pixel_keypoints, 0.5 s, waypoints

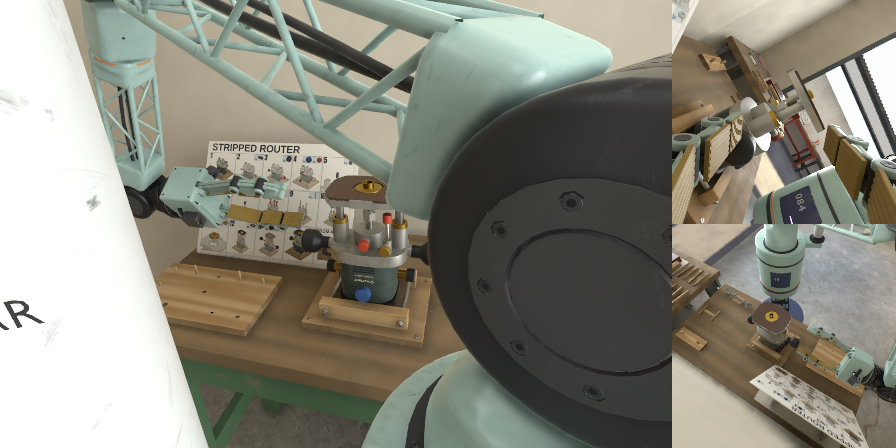R -101 -35 757, 95 10 -28, -21 -47 -86, 99. Base. Camera 1276, -6 -89 -45

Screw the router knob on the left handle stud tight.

R365411433426458476420413461 B500500500
